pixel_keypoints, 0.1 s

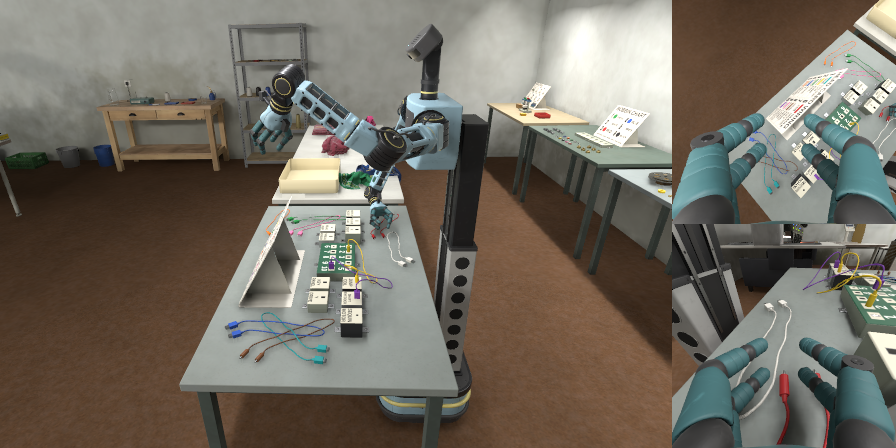R 223 1 1918, 17 70 -69, -98 9 -15, 32, tips 19 -24 131, 19 24 131, -19 24 131, -19 -24 131. L -199 -234 1198, -36 58 73, 74 -30 60, 40, tips 19 28 131, 19 -28 131, -19 -28 131, -19 28 131. Base. Camera 888, -2 -90 -43

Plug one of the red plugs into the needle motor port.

R539481508549506508542508509t500501500i500499500m500499500r500501500 L442332500i500500500m500500500r500500500 B500500500
